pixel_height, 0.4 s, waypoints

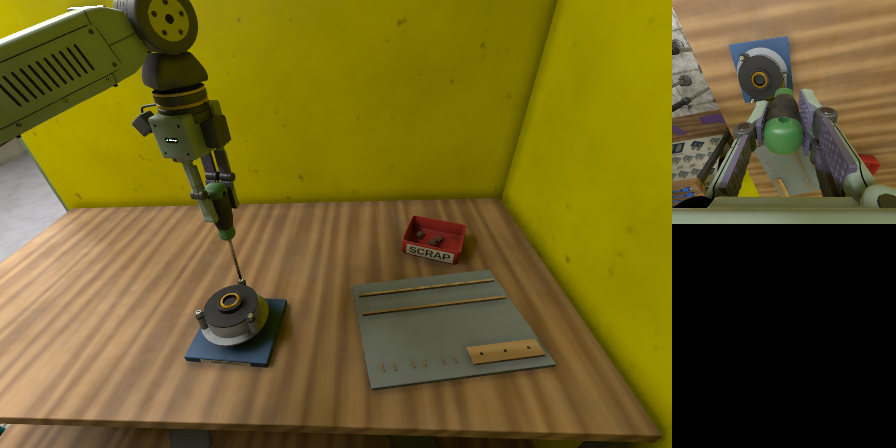R -203 259 428, 0 100 0, 25 0 97, 31. Base. Camera 511, -3 58 81, 100 6 0

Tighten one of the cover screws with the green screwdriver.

R217207245500466500491 B500500500
